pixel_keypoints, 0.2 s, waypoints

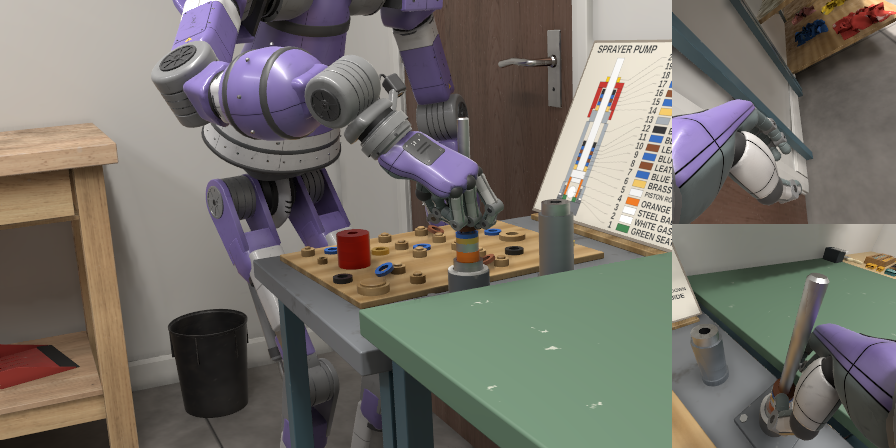R 158 8 1051, 34 81 47, 71 11 -69, 12, tips 17 28 107, 18 64 108, 7 44 63, -11 42 56. L 318 271 1807, 7 97 22, -61 -13 78, 34, tips 15 -22 124, 21 -72 125, 4 -71 126, -12 -72 122. Base. Camera 1121, -7 -97 -22

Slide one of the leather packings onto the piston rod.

R602381500624507496637510504t500505497i501495498m500500500 L650612500642689501663700499t500500500i500501500m500500500r500500500 B500500500
